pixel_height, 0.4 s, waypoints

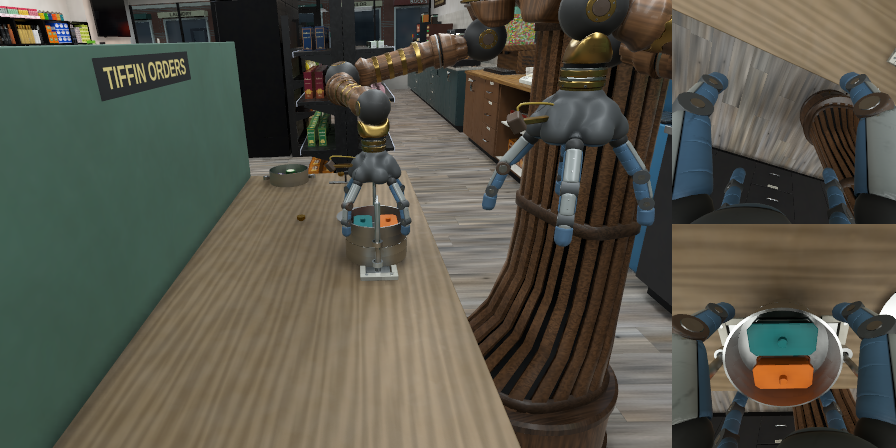R 81 432 1088, 0 100 0, 75 0 66, 180, tips 0 -100 179, 99 0 179, 0 100 179, -100 0 179. L 344 259 665, 0 100 0, -91 0 41, 195, tips 0 110 179, 110 0 179, 0 -110 179, -110 0 179. Base. Camera 537, -2 38 93, 100 5 0

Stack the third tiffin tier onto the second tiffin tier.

R374203146500500500501t500499500i500500500m500500500r501500500 L562206278500502500500 B500500500
